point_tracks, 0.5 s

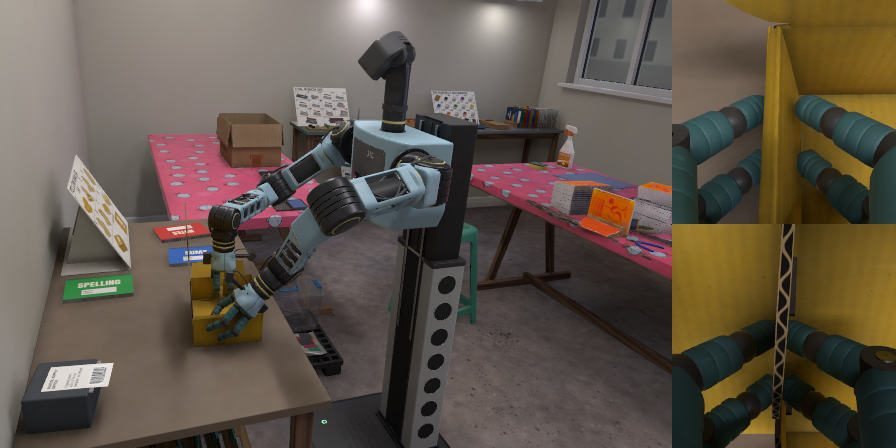R -317 193 1502, -10 94 32, 28 34 -90, 0, tips 19 -9 129, 19 4 128, -19 4 127, -19 -8 128. L -286 249 1286, -75 66 -1, -28 -30 91, 12, tips 19 14 129, 19 -15 129, -19 -14 129, -19 15 129. Base. Camera 729, 6 -94 -34
0: (222.4, 252.5, 1.463)
1: (220.5, 290.7, 1.511)
2: (221.2, 294.0, 1.493)
3: (0.019, -0.009, 0.129)
4: (0.019, 0.004, 0.128)
5: (-0.019, 0.004, 0.127)
6: (-0.019, -0.008, 0.128)
10: (253.0, 294.2, 1.288)
11: (214.6, 324.5, 1.301)
12: (215.6, 330.9, 1.272)
13: (0.019, 0.014, 0.129)
14: (0.019, -0.015, 0.129)
15: (-0.019, -0.014, 0.129)
16: (-0.019, 0.015, 0.129)
base: (0.000, 0.000, 0.000)

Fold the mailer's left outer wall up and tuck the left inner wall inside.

0: (222.3, 252.7, 1.464)
1: (220.3, 290.9, 1.511)
2: (221.0, 294.1, 1.493)
3: (0.019, 0.009, 0.119)
4: (0.020, -0.023, 0.108)
5: (-0.019, -0.027, 0.101)
6: (-0.018, 0.025, 0.102)
10: (253.6, 296.7, 1.290)
11: (214.7, 327.4, 1.296)
12: (215.3, 331.4, 1.278)
13: (0.019, -0.008, 0.118)
14: (0.019, 0.019, 0.107)
15: (-0.019, 0.019, 0.108)
16: (-0.019, -0.019, 0.109)
